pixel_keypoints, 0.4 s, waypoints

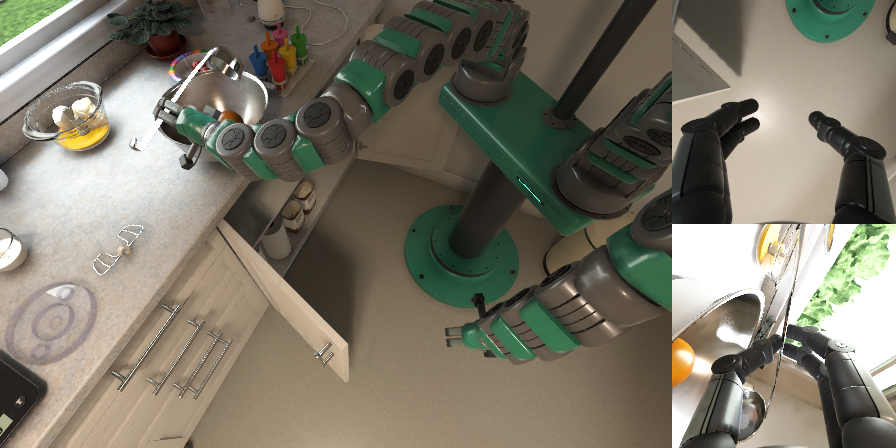R -344 -233 700, -78 -45 43, -42 -13 -90, 0, tips 0 -9 145, 12 8 146, -12 4 146. L 313 266 794, 7 35 93, 100 -5 -6, 55, tips 0 36 145, 12 -36 147, -12 -35 146. Camera 1395, -4 -50 -87

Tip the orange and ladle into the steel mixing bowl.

R369358500338333500330327500t500521488i500480490m500490495 L649664500650667500614668500t500500500i500500500m500500500
